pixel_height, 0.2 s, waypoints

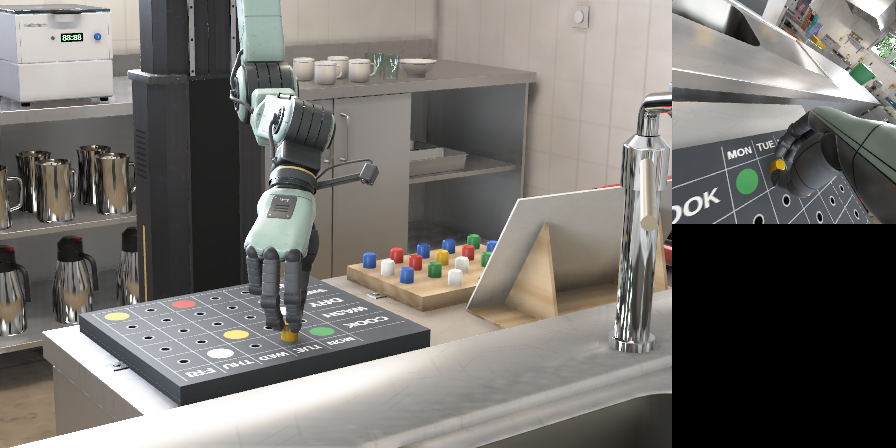R -55 475 1413, 0 100 0, -27 0 -96, 21, tips 19 35 148, 31 74 150, 8 77 150, -13 51 68. Camera 511, 0 24 97, 100 -1 0

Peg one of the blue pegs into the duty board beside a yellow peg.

R296296056500500500509t500496500i500506500m500504500r500500505
